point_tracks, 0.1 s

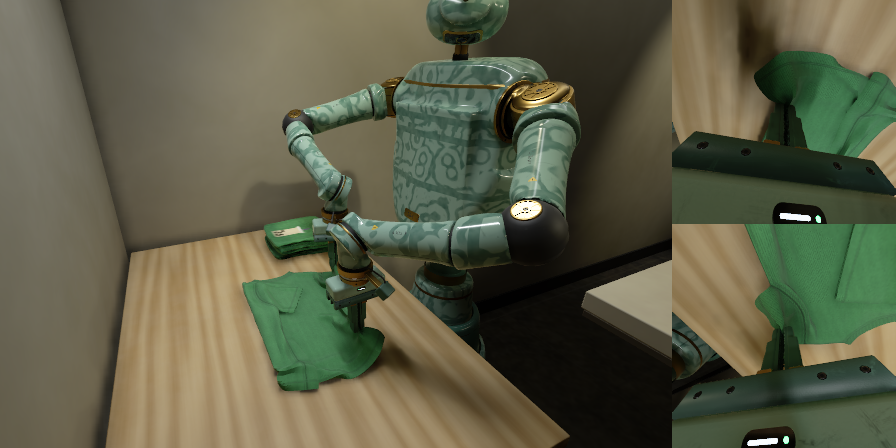R -4 102 972, 0 92 40, -99 6 -14, 4. L 45 211 757, 6 90 43, -91 22 -34, 4. Base. Camera 560, 0 -92 -40
0: (333.7, 219.8, 0.924)
1: (338.0, 260.4, 0.973)
2: (329.2, 261.1, 0.970)
10: (354.4, 275.6, 0.706)
11: (351.2, 325.2, 0.753)
12: (361.2, 321.6, 0.762)
base: (0.000, 0.000, 0.000)

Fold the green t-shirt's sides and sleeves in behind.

0: (326.0, 215.5, 0.910)
1: (330.9, 256.7, 0.961)
2: (321.5, 257.8, 0.955)
10: (347.3, 271.2, 0.696)
11: (346.3, 321.2, 0.745)
12: (355.0, 318.1, 0.751)
